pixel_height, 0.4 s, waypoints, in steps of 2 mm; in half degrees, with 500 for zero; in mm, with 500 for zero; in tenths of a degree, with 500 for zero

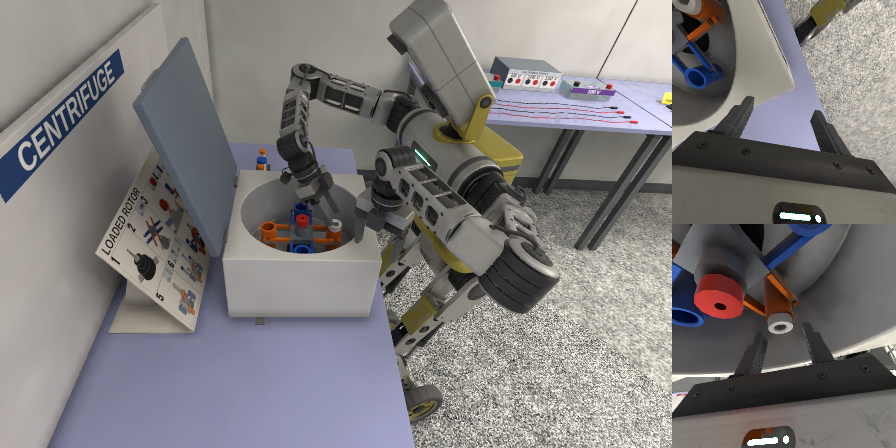R 57 655 818, 55 82 -19, 31 1 95, 51. L 148 583 631, 0 100 0, 82 0 -58, 80. Base. Camera 1585, 7 64 76, 99 -10 0

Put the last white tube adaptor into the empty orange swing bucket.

R302172494508494525515 L376245501 B500500500
